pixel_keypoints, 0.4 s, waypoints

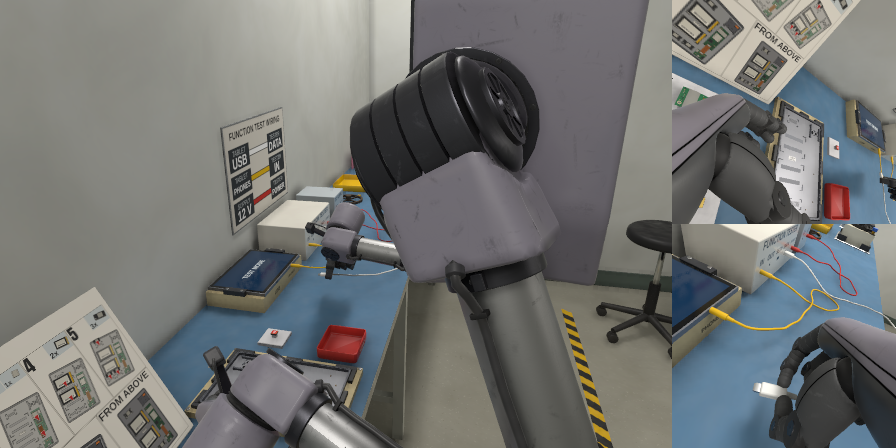R -18 139 1278, -27 90 33, 24 -27 93, 1, tips 15 35 108, 22 56 110, 5 45 62, -12 43 56, -28 41 51. L -115 230 689, 40 -11 91, 78 -48 -40, 96, tips 15 12 123, 26 -105 124, 5 -106 125, -16 -106 122, -40 -102 103. Base. Camera 1440, -3 -94 -35

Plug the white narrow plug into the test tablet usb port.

R493521481480582492482580485t502510495i499489493m500500500r500499500l500500500 L364801500t500500500 B500500500
